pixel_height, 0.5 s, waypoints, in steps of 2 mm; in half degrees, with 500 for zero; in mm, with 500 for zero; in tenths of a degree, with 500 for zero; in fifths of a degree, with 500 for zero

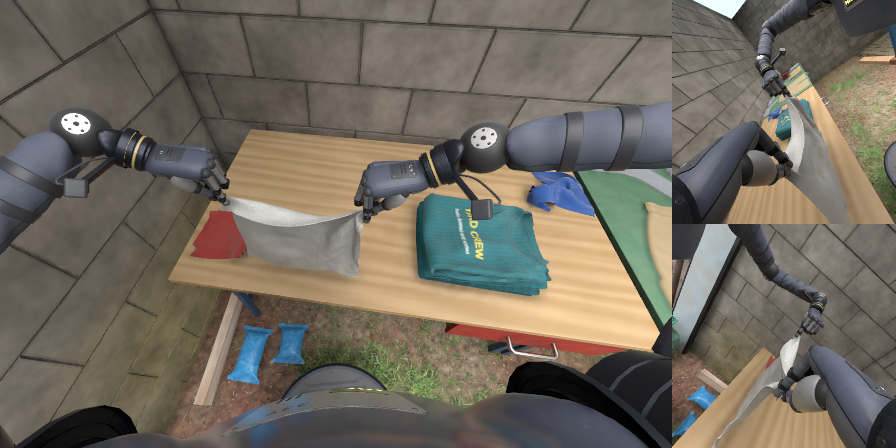R 54 394 293, -33 94 0, -94 -33 1, 0, tips 5 45 123, 19 41 122, 6 45 63, -10 43 56, -22 42 51. L -225 393 334, 33 94 1, -94 33 -3, 0, tips 9 -42 125, 18 -48 125, 6 -45 63, -10 -43 56, -22 -42 51. Base. Head -5 55. Camera 1496, 0 82 57, 100 0 0

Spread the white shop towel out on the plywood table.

R363215523501500496500t511513496i501492496m500500500r500500500l501500500 L239201523502495505500t507481493i502515493r500500500l500500500 B500500500 E501500
